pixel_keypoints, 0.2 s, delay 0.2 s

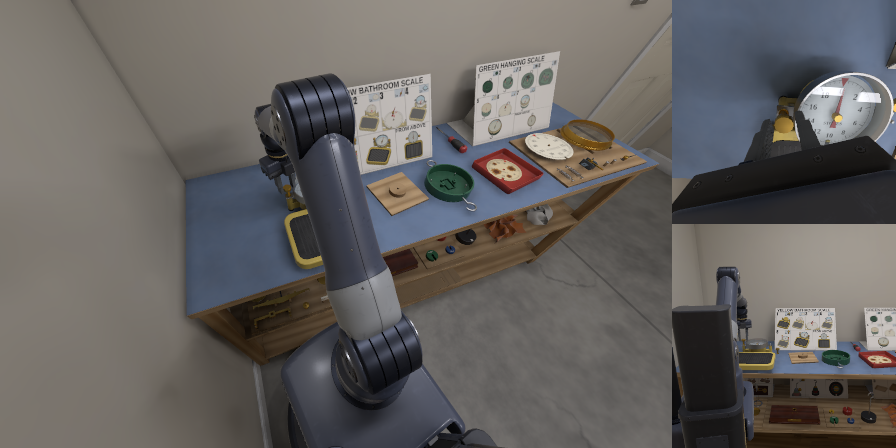R -154 -118 812, 1 62 78, 76 -51 39, 33. Base. Camera 675, 0 -61 -79

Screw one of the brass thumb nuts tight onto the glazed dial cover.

R443395500449451492452434507 B500500500
